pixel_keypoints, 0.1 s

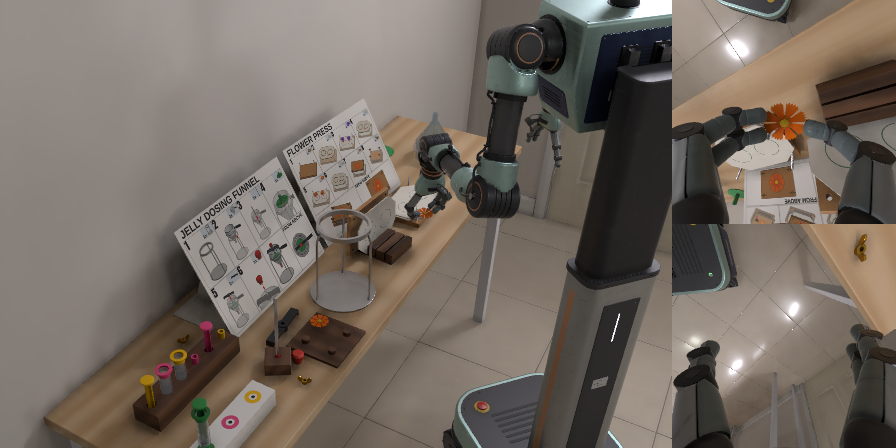R 662 -234 2363, 2 79 61, -30 -58 76, 126, tips 0 -81 142, 12 79 144, -12 79 144. L 250 -30 2084, -3 72 70, -87 33 -38, 36, tips 0 28 130, 12 -25 131, -12 -25 131. Base. Camera 1229, 1 -83 -56

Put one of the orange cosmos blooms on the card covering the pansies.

R711340500718407500694372500t500500500i500500500m500500500 L593433504580486504594477503t500498499i500500500m500501499 B500500500
